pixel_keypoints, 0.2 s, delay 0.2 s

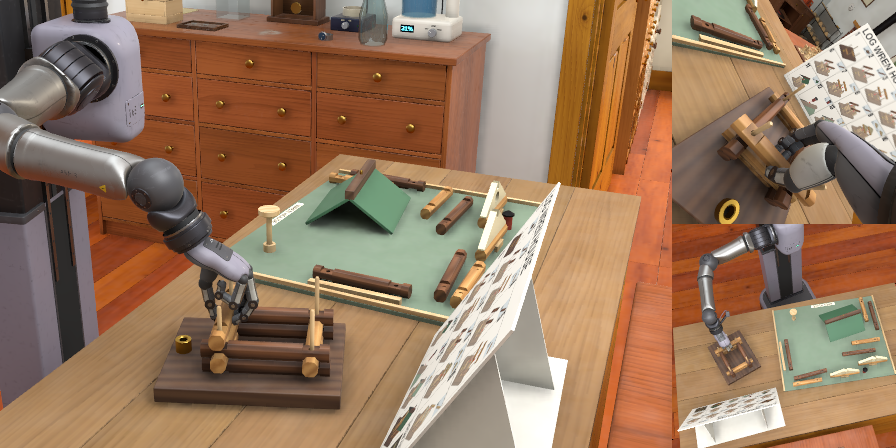R -149 120 1167, -11 92 38, 99 12 -1, 16, tips 13 26 104, 20 54 105, 5 54 105, -8 36 47. Base. Camera 643, 2 -92 -38

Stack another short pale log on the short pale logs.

R395521503382640503396643503t501511497i499493498m500494498r500499501 B500500500
